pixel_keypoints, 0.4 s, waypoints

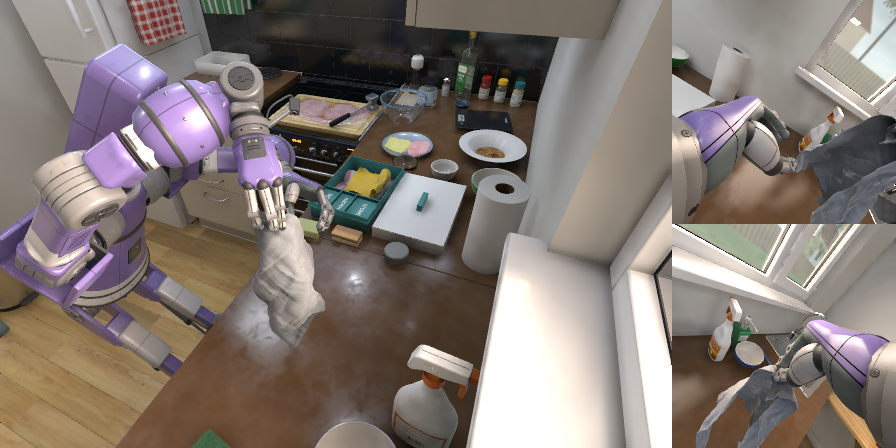R -96 -5 619, 10 89 45, 21 42 -88, 0, tips 16 38 125, 22 52 126, 7 52 127, -13 47 122. L -59 2 794, 7 91 -41, -100 7 -1, 35, tips 15 -22 124, 21 -71 125, 4 -72 125, -12 -72 122. Base. Camera 754, -5 -75 -66

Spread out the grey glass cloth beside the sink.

Rt505542476i496474487m498486492r500501500 L469436492456513491485509491t500501500i500501500m500500500r500500500 B500500500
